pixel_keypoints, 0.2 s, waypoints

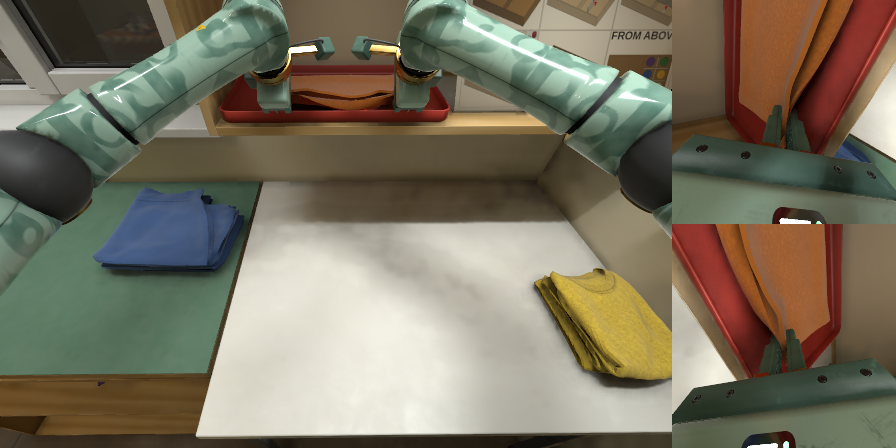R 122 -247 565, 1 -3 100, 0 -100 -3, 8. L -100 -246 567, 0 -2 100, 1 100 2, 9. Base. Head 0 46. Camera 1361, 0 -70 -72

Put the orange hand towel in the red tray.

R577256502561319502561290501 L435259502448329502448286501 B500500500
